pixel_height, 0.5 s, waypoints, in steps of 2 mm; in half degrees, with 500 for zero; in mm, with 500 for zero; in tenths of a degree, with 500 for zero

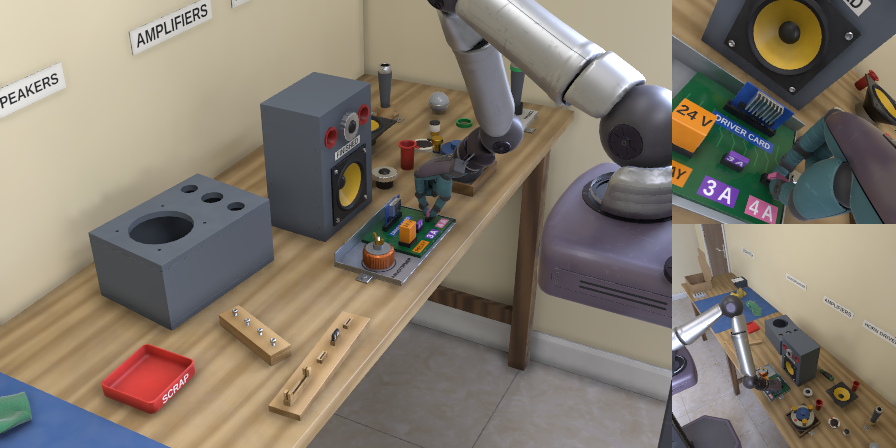R 154 860 1484, -7 100 7, -81 -10 58, 0, tips 14 41 124, 16 54 125, 7 45 63, -10 43 56, -22 42 51. Base. Camera 1691, -2 51 86, 100 3 0

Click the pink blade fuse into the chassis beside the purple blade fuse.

R429214412512500491501t507526487i506472485m500500500r500500500l500500500 B500500500
